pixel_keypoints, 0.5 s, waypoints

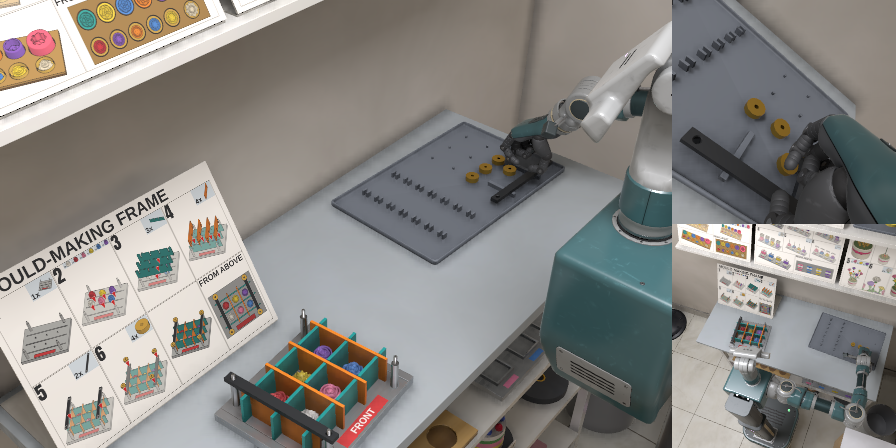R 387 -113 1768, 1 79 61, -74 -40 54, 11, tips 17 28 106, 17 65 107, 6 43 74, -10 40 66, -21 39 59. Base. Camera 1034, -1 -79 -61

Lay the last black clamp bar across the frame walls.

R690364511691443510676433512t500500500i499500500m500500499r500500500l500500500 B500500500
